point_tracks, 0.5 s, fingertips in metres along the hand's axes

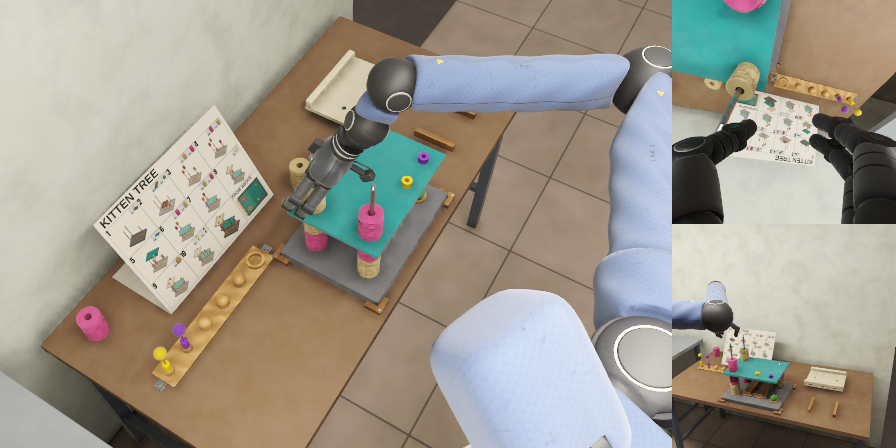R -66 -73 1417, -46 38 81, -33 77 -55, 71, tips 0 -47 176, 15 46 178, -15 46 178. Base. Camera 1501, -1 -56 -83
0: (329.0, 160.8, 1.321)
1: (310.3, 170.9, 1.442)
2: (294.4, 204.2, 1.393)
3 thumb: (0.000, -0.047, 0.176)
4 index: (0.015, 0.046, 0.178)
5 middle: (-0.015, 0.046, 0.178)
base: (0.000, 0.000, 0.000)

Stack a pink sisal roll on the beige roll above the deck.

0: (271.0, 184.9, 1.319)
1: (256.2, 192.5, 1.440)
2: (239.4, 227.5, 1.391)
3 thumb: (0.000, -0.048, 0.176)
4 index: (0.015, 0.047, 0.178)
5 middle: (-0.015, 0.047, 0.178)
